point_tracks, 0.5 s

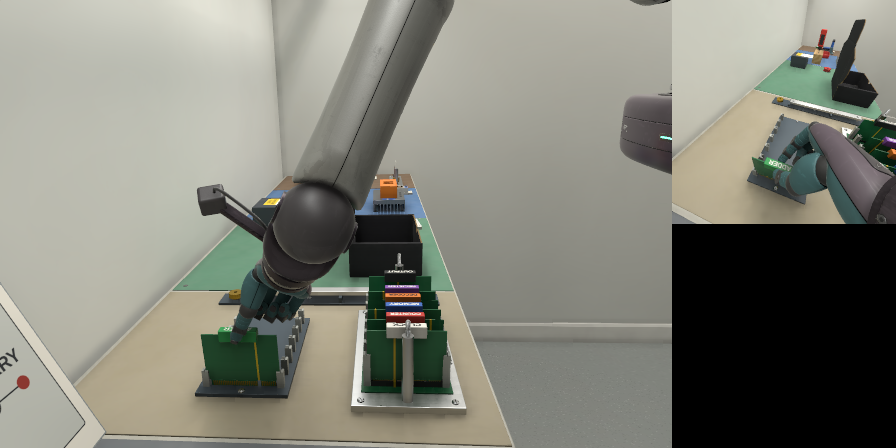R -122 133 614, -47 84 28, 8 -27 96, 1, tips 15 35 125, 16 60 125, 6 44 74, -10 40 66, -21 39 60. Base. Camera 385, -3 -96 -27
0: (280.9, 250.3, 0.581)
1: (237.3, 331.4, 0.604)
2: (241.8, 323.3, 0.625)
3: (0.015, 0.035, 0.125)
4: (0.016, 0.060, 0.125)
5: (0.006, 0.044, 0.074)
6: (-0.010, 0.040, 0.066)
7: (-0.021, 0.039, 0.060)
base: (0.000, 0.000, 0.000)

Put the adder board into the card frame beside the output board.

0: (279.5, 231.4, 0.574)
1: (235.7, 313.8, 0.598)
2: (240.0, 306.8, 0.617)
3: (0.016, 0.048, 0.121)
4: (0.018, 0.048, 0.121)
5: (0.006, 0.044, 0.069)
6: (-0.010, 0.040, 0.060)
7: (-0.020, 0.040, 0.055)
